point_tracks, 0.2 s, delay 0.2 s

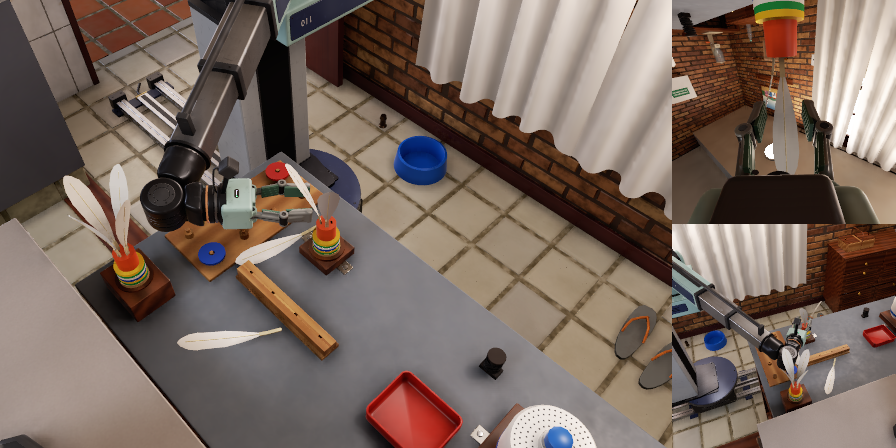R -56 -36 1009, 99 -2 13, -10 -78 62, 44. Base. Camera 915, 1 -63 -78
0: (230.1, 202.9, 0.993)
1: (303.0, 216.1, 0.989)
2: (300.5, 187.6, 1.029)
base: (0.000, 0.000, 0.000)

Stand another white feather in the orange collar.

0: (222.5, 202.7, 1.010)
1: (292.1, 225.3, 1.013)
2: (292.5, 197.2, 1.053)
